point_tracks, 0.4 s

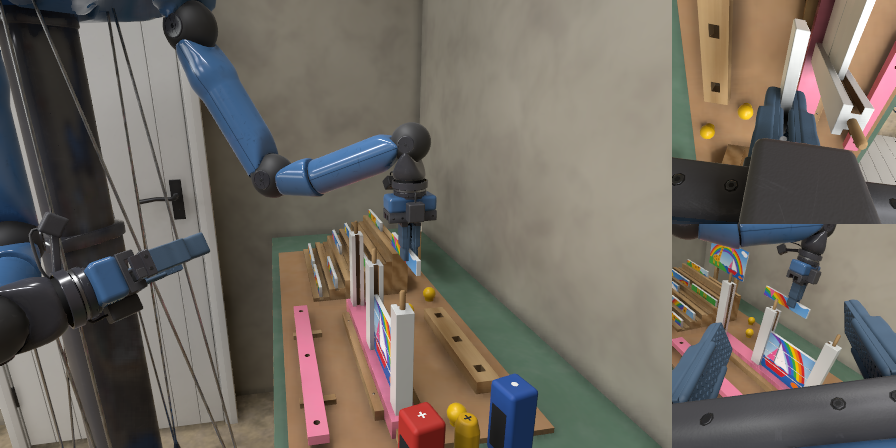R -210 43 590, 68 -30 67, 60 -29 -74, 94. L 149 60 876, 4 96 29, -99 8 -13, 8. Base. Camera 581, -3 -96 -29
0: (89.7, 289.5, 0.510)
1: (169.3, 263.4, 0.633)
2: (197.5, 243.6, 0.548)
10: (408.8, 194.8, 0.841)
11: (401.3, 252.8, 0.874)
12: (414.5, 251.6, 0.878)
base: (0.000, 0.000, 0.000)

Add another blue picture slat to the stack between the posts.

0: (89.5, 289.6, 0.510)
1: (169.1, 263.5, 0.633)
2: (197.3, 243.6, 0.548)
10: (415.4, 199.1, 0.745)
11: (408.9, 263.9, 0.778)
12: (419.5, 262.9, 0.781)
